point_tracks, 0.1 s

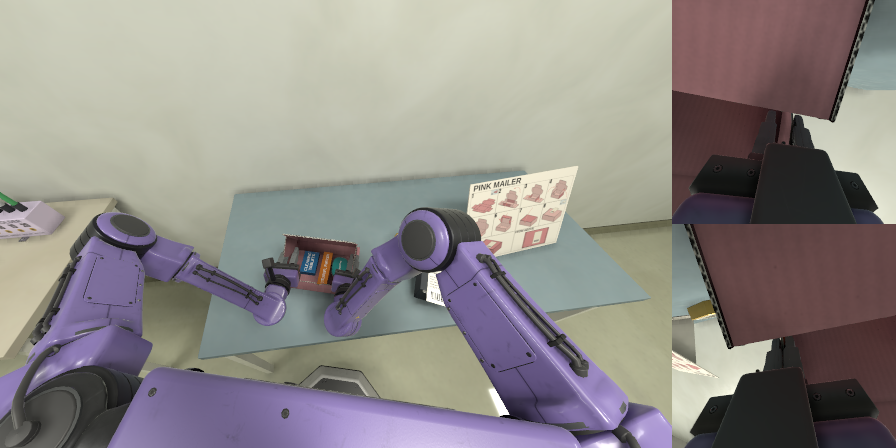R 58 116 722, 20 -58 79, -98 -20 10, 6. L -148 93 739, 10 -59 80, -100 -5 8, 24. Base. Camera 749, 0 -62 -79
0: (347.3, 289.2, 0.628)
1: (357.0, 259.8, 0.721)
2: (349.0, 258.0, 0.724)
10: (279.5, 280.1, 0.644)
11: (283.7, 250.7, 0.741)
12: (296.8, 251.5, 0.738)
base: (0.000, 0.000, 0.000)

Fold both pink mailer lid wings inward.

0: (347.1, 289.3, 0.628)
1: (356.5, 259.8, 0.721)
2: (349.3, 258.2, 0.724)
10: (277.1, 287.0, 0.625)
11: (281.7, 255.9, 0.723)
12: (295.1, 256.8, 0.719)
